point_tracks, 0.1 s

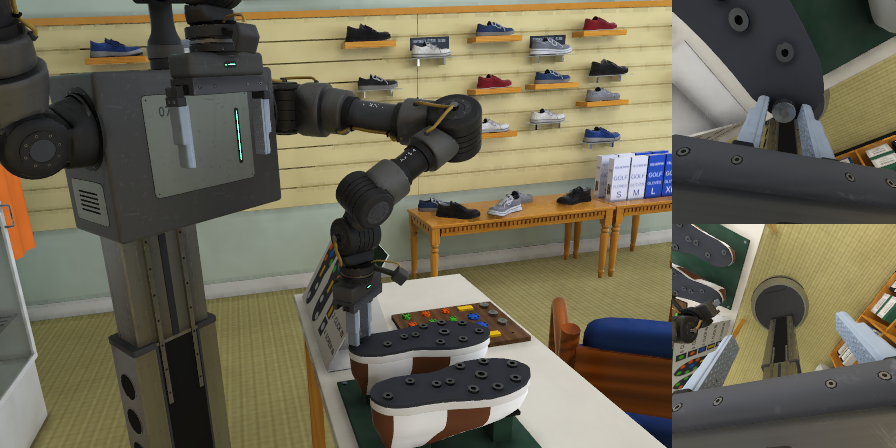R -141 -95 661, 5 96 28, -65 24 -72, 110. L 47 217 1003, 5 96 28, -54 26 -80, 34. Base. Camera 1442, -5 -96 -28
0: (215.7, 53.1, 0.627)
1: (264.1, 143.7, 0.707)
2: (183.0, 157.8, 0.614)
10: (356.5, 276.8, 0.969)
11: (351.7, 339.3, 0.981)
12: (365.7, 327.3, 1.024)
base: (0.000, 0.000, 0.000)

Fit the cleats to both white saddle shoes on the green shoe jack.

0: (215.9, 53.1, 0.627)
1: (264.2, 143.7, 0.707)
2: (183.1, 157.8, 0.614)
10: (356.3, 276.7, 0.969)
11: (351.8, 339.7, 0.980)
12: (365.3, 326.8, 1.027)
